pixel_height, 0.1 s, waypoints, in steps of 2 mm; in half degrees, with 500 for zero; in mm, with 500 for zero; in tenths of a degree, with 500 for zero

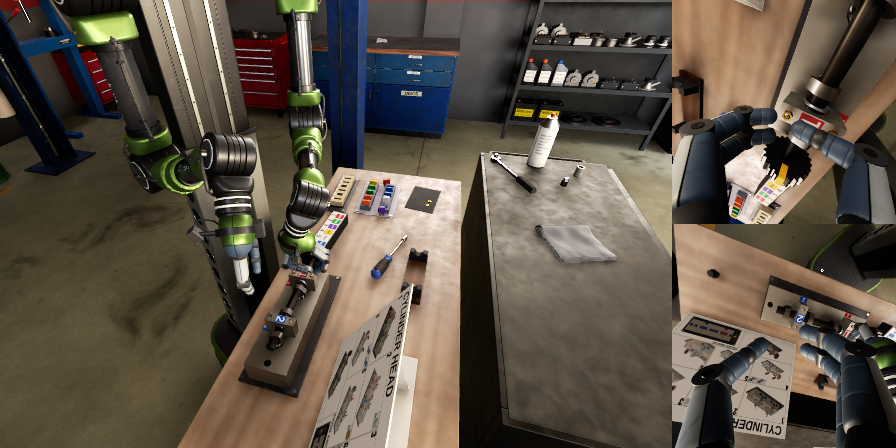R -179 489 460, 0 100 0, -13 0 99, 35, tips 0 -27 146, 12 25 147, -12 25 147. L -81 670 646, 26 97 0, -97 26 2, 13, tips 0 16 130, 12 -15 131, -12 -15 130. Base. Camera 1599, -2 62 79, 100 2 0

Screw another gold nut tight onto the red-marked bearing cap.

R249276555500500500501t500500500i500500500m500500500 L309271464489386519501t500500499i500500500m500501500 B500500500
